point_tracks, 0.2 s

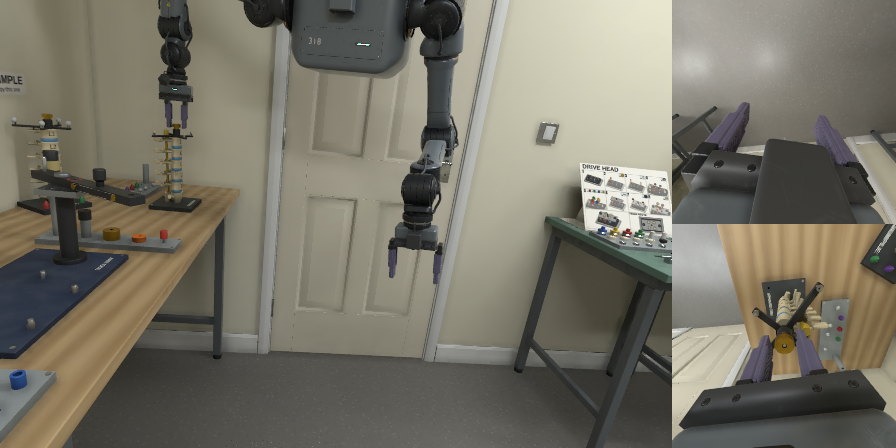R -518 -325 1282, -10 95 29, -98 -5 -18, 35. L 188 122 952, -1 97 26, -94 -9 33, 94. Base. Camera 1213, 11 -95 -29
0: (175.2, 84.3, 1.247)
1: (184.6, 123.9, 1.287)
2: (166.8, 122.3, 1.277)
10: (415.9, 225.8, 0.921)
11: (389.7, 270.5, 0.971)
12: (437.1, 276.9, 0.933)
base: (0.000, 0.000, 0.000)

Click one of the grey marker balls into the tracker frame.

0: (175.1, 84.2, 1.247)
1: (178.8, 123.3, 1.287)
2: (172.3, 122.9, 1.276)
